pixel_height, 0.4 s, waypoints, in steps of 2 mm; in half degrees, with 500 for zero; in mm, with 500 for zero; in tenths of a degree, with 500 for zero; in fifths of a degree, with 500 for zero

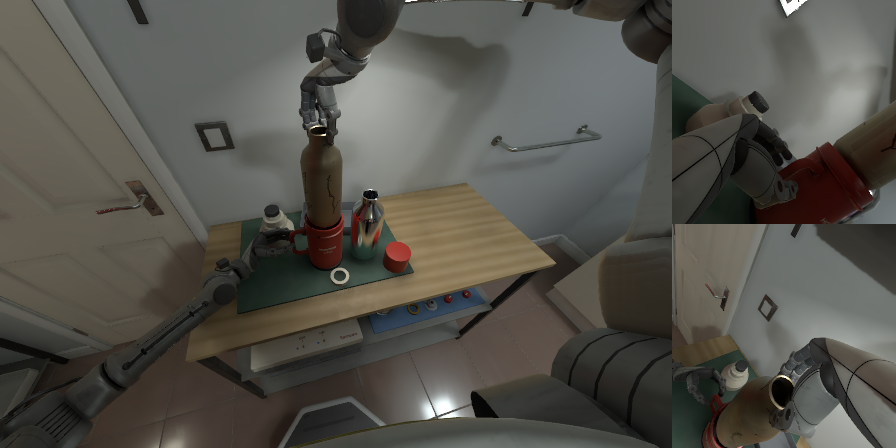R -32 208 468, 0 100 0, -59 0 81, 41, tips 14 22 134, 26 79 136, 7 78 136, -11 72 131. L -142 533 447, 98 0 20, 20 0 -98, 30, tips 15 -28 134, 25 -73 135, 7 -74 135, -11 -74 131. Base. Head -11 46. Camera 1498, 0 72 70, 100 0 0

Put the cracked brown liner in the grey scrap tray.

R325117654500505500485t502530491i497479495m500488496 L289239482500500500500t500500500i500500500m500500500r500500500 B500500500 E500500
